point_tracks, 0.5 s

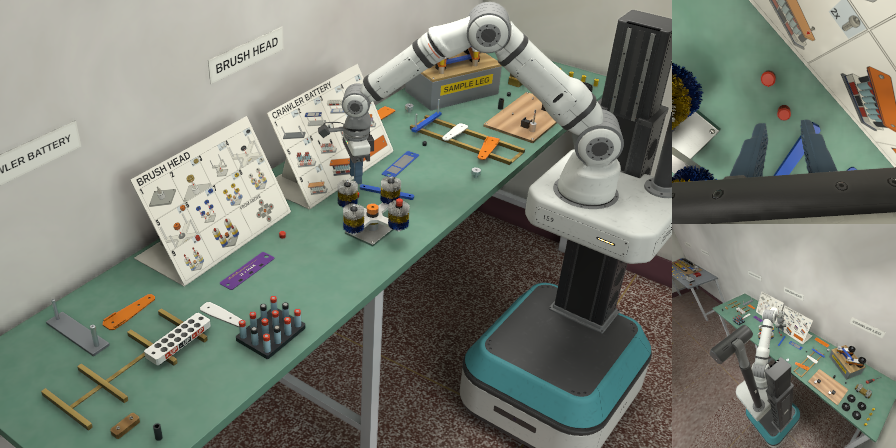R 54 -130 2208, 0 82 58, -23 -56 80, 33. Base. Camera 1239, 0 -82 -58
0: (355.5, 135.4, 2.139)
1: (357.4, 179.7, 2.187)
2: (352.6, 169.7, 2.229)
base: (0.000, 0.000, 0.000)

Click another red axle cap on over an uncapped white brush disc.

0: (355.6, 140.9, 2.148)
1: (357.4, 184.9, 2.196)
2: (352.6, 174.8, 2.238)
